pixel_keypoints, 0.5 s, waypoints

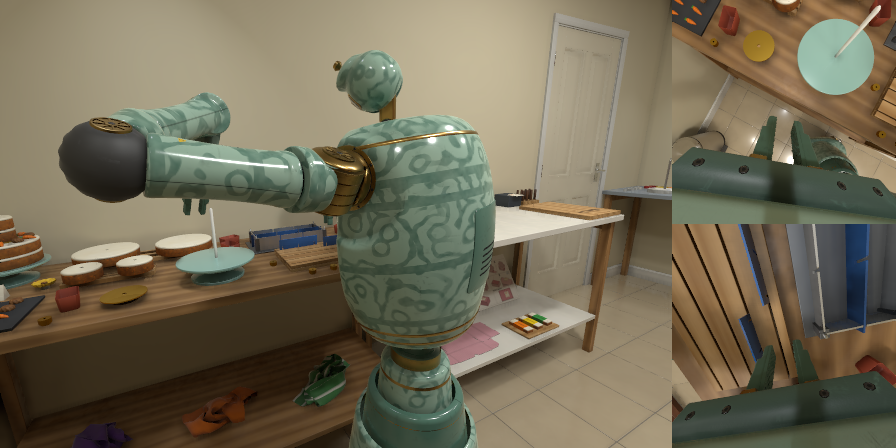R -31 -12 1250, 2 98 22, -42 -19 88, 26. L -319 -35 706, -30 85 43, 75 -7 66, 22. Base. Camera 1222, -3 -97 -22

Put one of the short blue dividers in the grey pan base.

R510453479513500480507497480 L365401500368475500349476500 B500500500
